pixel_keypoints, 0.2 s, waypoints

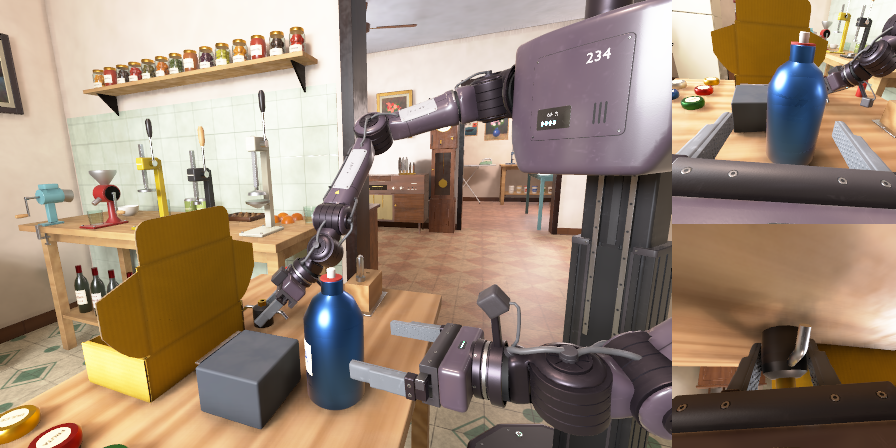R -168 208 773, -70 72 7, 10 19 -98, 45. L 62 167 454, -83 2 56, 55 -17 82, 110. Base. Camera 1126, -4 -98 -19

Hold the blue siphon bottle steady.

R465576499430622493428638505 L633708511561649511517715516 B500500500
